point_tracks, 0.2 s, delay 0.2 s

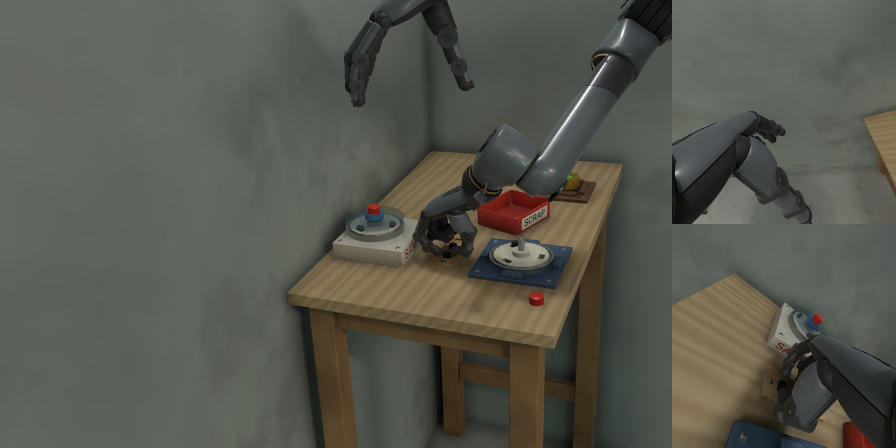R 188 52 1322, 12 89 45, -79 -19 58, 6, tips 17 31 107, 25 63 109, 6 44 75, -13 40 67. L 83 -155 865, 9 91 40, 100 -8 -3, 96, tips 17 13 122, 29 -106 123, 6 -107 125, -18 -107 121. Base. Camera 612, -9 -91 -41
0: (442.3, 189.3, 1.268)
1: (452.9, 255.1, 1.314)
2: (439.4, 251.8, 1.329)
3: (0.017, 0.031, 0.107)
4: (0.025, 0.063, 0.109)
5: (0.006, 0.044, 0.075)
6: (-0.013, 0.040, 0.067)
10: (404.7, -29.7, 0.817)
11: (462.9, 78.4, 0.863)
12: (358.2, 87.7, 0.867)
13: (0.017, 0.013, 0.122)
14: (0.029, -0.106, 0.123)
15: (0.006, -0.107, 0.125)
16: (-0.018, -0.107, 0.121)
base: (0.000, 0.000, 0.000)

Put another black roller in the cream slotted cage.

0: (442.5, 192.1, 1.270)
1: (451.8, 257.4, 1.318)
2: (440.8, 254.6, 1.330)
3: (0.017, 0.032, 0.107)
4: (0.024, 0.056, 0.109)
10: (404.3, -29.7, 0.817)
11: (462.5, 78.4, 0.863)
12: (357.8, 87.7, 0.867)
